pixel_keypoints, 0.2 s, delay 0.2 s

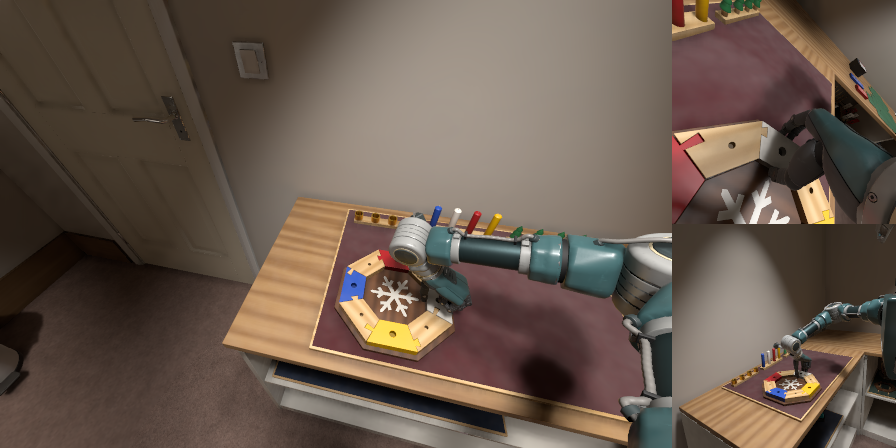R 245 182 623, -1 72 69, 97 16 -15, 48, tips 15 15 124, 24 78 126, 6 78 125, -11 43 56, -22 42 51. Base. Camera 608, 0 -72 -70

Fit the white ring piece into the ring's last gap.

R617566498586607499618616497t500497500i500503500m500503500r500500500l501499501
